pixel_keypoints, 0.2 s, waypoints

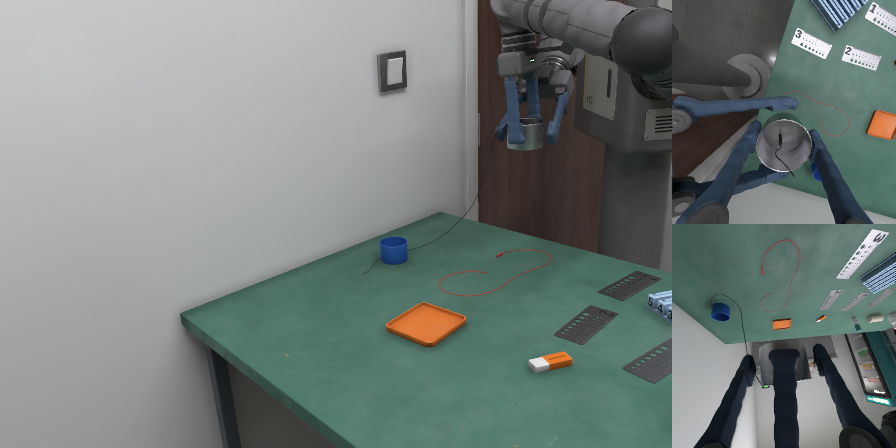R 389 -185 1233, -44 81 -39, 79 15 -60, 90. L 387 -188 1227, 16 95 27, -65 31 -69, 70. Camera 535, -8 -94 -34

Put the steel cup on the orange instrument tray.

R706301500662362500714366500 L676271474670369477689357472
